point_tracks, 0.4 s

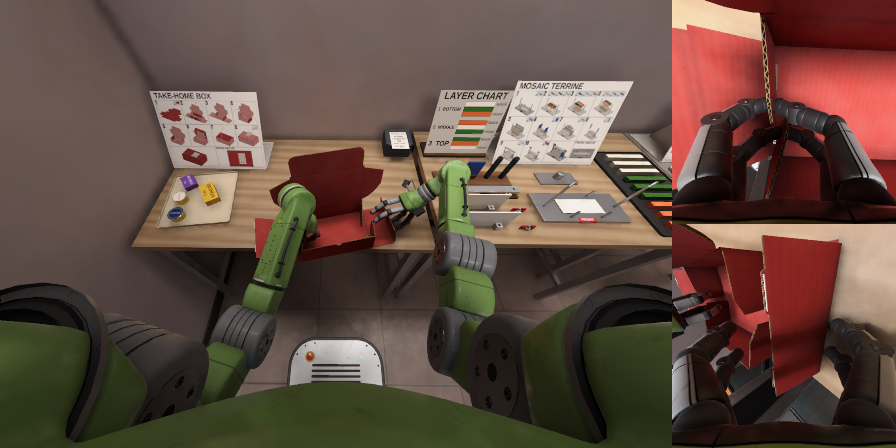R 176 -14 800, -68 51 52, 70 24 67, 104, tips 18 -60 147, 18 60 147, -18 60 147, -18 -60 147. L -110 41 788, -5 38 92, 97 -19 13, 0, tips 19 -5 138, 18 -19 143, -18 -7 140, -18 7 140. Base. Head 0 57. Camera 724, 0 -54 -84
0: (413.4, 200.1, 0.737)
1: (374.3, 214.6, 0.758)
2: (393.5, 223.4, 0.842)
3: (0.018, -0.060, 0.147)
4: (0.018, 0.060, 0.147)
5: (-0.018, 0.060, 0.147)
6: (-0.018, -0.060, 0.147)
10: (300.7, 221.4, 0.677)
11: (306.6, 234.0, 0.790)
12: (301.0, 235.1, 0.787)
13: (0.019, -0.005, 0.138)
14: (0.018, -0.019, 0.143)
15: (-0.018, -0.007, 0.140)
16: (-0.018, 0.007, 0.140)
base: (0.000, 0.000, 0.000)
head: (0.001, 1.002)

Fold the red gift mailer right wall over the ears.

0: (411.9, 200.4, 0.737)
1: (373.0, 215.3, 0.761)
2: (393.1, 223.5, 0.843)
3: (0.018, -0.059, 0.147)
5: (-0.018, 0.059, 0.147)
6: (-0.018, -0.059, 0.147)
10: (301.4, 221.9, 0.679)
11: (307.4, 234.6, 0.791)
12: (301.8, 235.7, 0.789)
13: (0.019, -0.012, 0.134)
14: (0.018, -0.004, 0.139)
15: (-0.018, 0.006, 0.134)
16: (-0.018, -0.005, 0.134)
